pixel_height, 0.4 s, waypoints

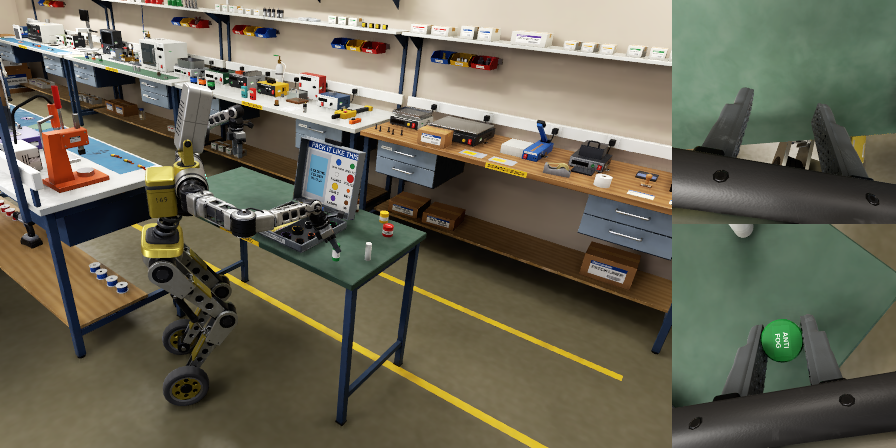R 52 934 1683, 50 86 10, 20 -1 -98, 29. L -448 768 2288, 0 100 0, 55 0 -84, 51. Base. Camera 1019, 2 44 90, 100 -5 0

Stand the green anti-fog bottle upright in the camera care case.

R334224111501473500489 B500500500
